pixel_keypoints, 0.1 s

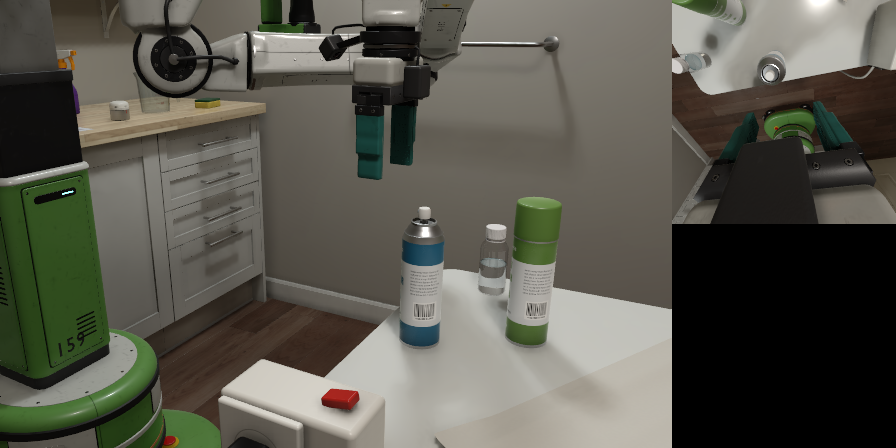R 62 -76 732, 0 95 31, -49 27 -83, 80. Camera 388, 0 -95 -30

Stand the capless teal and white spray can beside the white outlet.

R583260496594402496563425495
